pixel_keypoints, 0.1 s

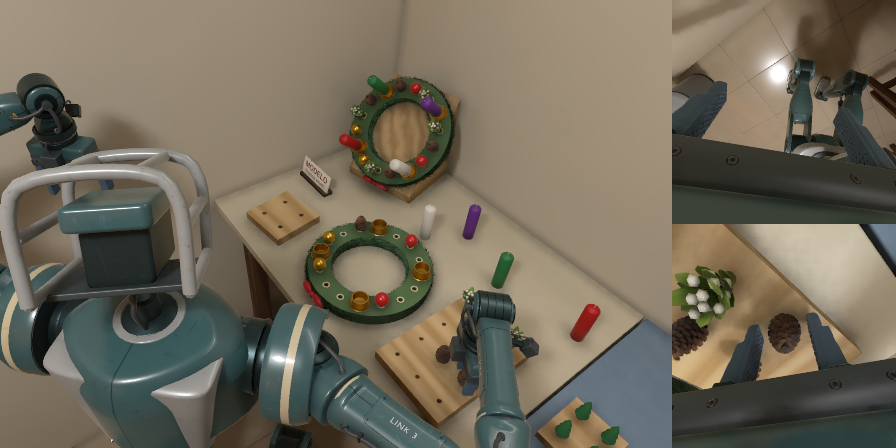R 251 296 960, -3 73 68, 0 68 -73, 46. L -501 -64 977, -2 73 68, 98 14 -12, 110. Base. Camera 1716, 2 -73 -68

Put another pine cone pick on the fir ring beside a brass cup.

R641673500626710493630742507 L225374500
